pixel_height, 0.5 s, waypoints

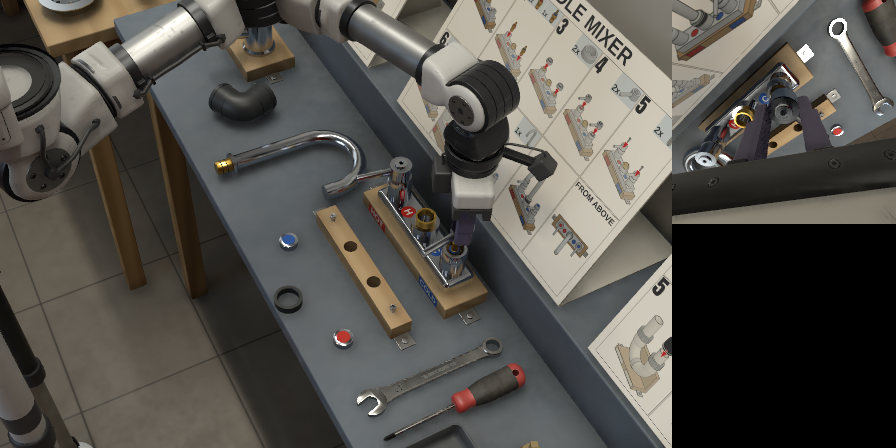R 165 961 791, 0 100 -1, -2 -1 -100, 30. Base. Camera 1108, 0 77 64, 100 0 0

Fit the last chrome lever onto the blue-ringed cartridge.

R458222142501513500470 B500500500
